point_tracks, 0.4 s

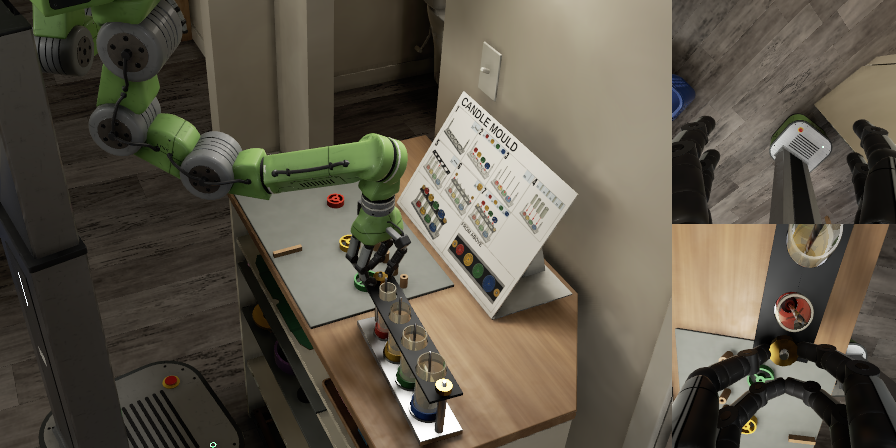R 74 88 1638, -1 79 61, -83 34 -45, 20, tips 17 -18 146, 18 19 146, -18 5 141, -18 -4 141. L -459 -497 2192, -1 79 61, 95 20 -25, 126, tips 18 74 147, 18 -74 147, -18 -74 147, -18 74 147. Base. Camera 1200, 0 -79 -61
0: (376.3, 219.3, 1.564)
1: (382.6, 266.0, 1.647)
2: (365.4, 273.8, 1.629)
3: (0.017, -0.018, 0.146)
4: (0.018, 0.019, 0.146)
5: (-0.018, 0.005, 0.141)
6: (-0.018, -0.004, 0.141)
10: (147.2, -19.6, 2.118)
11: (179.2, 30.5, 2.173)
12: (127.6, 22.0, 2.210)
13: (0.018, 0.074, 0.147)
14: (0.018, -0.074, 0.147)
15: (-0.018, -0.074, 0.147)
16: (-0.018, 0.074, 0.147)
base: (0.000, 0.000, 0.000)

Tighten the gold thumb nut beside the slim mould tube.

0: (376.1, 219.3, 1.564)
1: (383.0, 265.9, 1.646)
2: (364.6, 274.0, 1.628)
3: (0.017, -0.020, 0.146)
4: (0.018, 0.020, 0.146)
5: (-0.018, 0.007, 0.142)
6: (-0.018, -0.006, 0.142)
10: (147.1, -19.6, 2.118)
11: (179.1, 30.5, 2.173)
12: (127.4, 22.0, 2.210)
